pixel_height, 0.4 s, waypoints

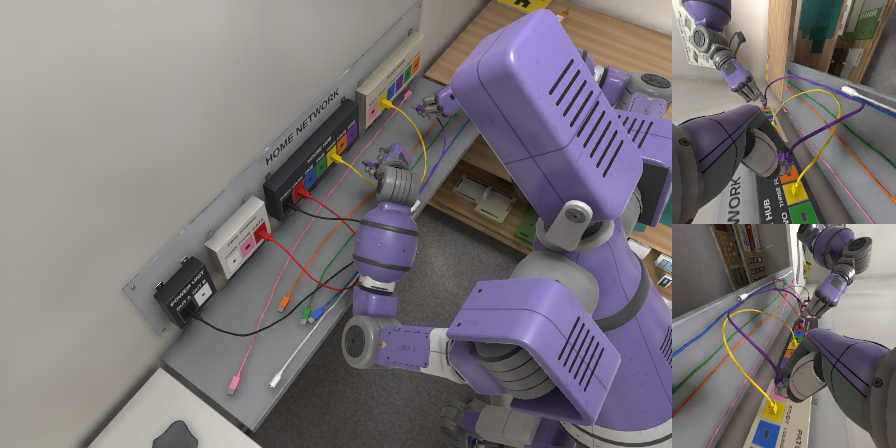R 188 922 971, -61 66 44, -58 0 -82, 1, tips 13 35 125, 16 58 126, 6 44 63, -10 42 56. L 58 923 790, -56 66 50, -67 -1 -74, 2, tips 10 -33 124, 16 -57 126, 7 -45 63, -10 -43 56. Base. Camera 1077, -3 82 57, 100 3 0

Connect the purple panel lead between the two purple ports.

R424108155500500500499t503518494i503482493m500500500r500499500 L374167153500500500498t504490498i501509497m500500500r500500500 B500473499
